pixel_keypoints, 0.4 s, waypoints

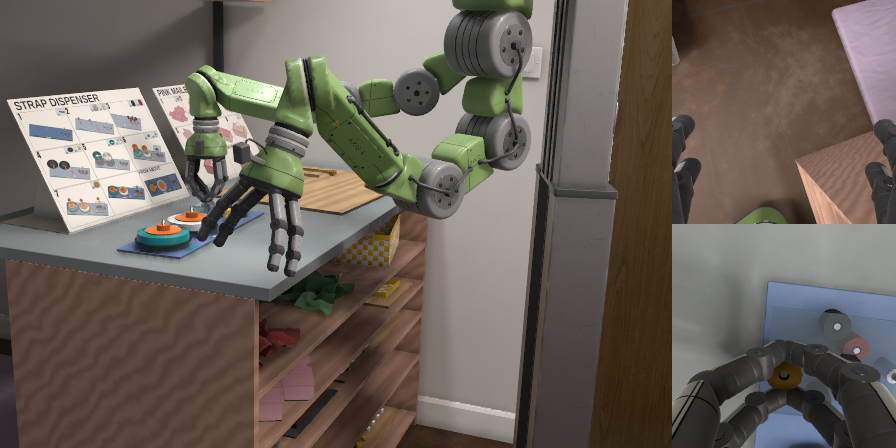R -301 -66 1878, -2 97 24, 98 7 -16, 0, tips 20 -3 146, 18 4 146, -18 4 146, -18 -2 145. L -128 37 1143, -35 93 -3, -74 -26 62, 126, tips 18 74 147, 18 -74 147, -18 -74 147, -18 74 147. Base. Camera 449, 3 -97 -24

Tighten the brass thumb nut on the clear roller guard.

R370380500370455504373458497t499513493i500481489m500482490r500516491 L440420500 B500500500
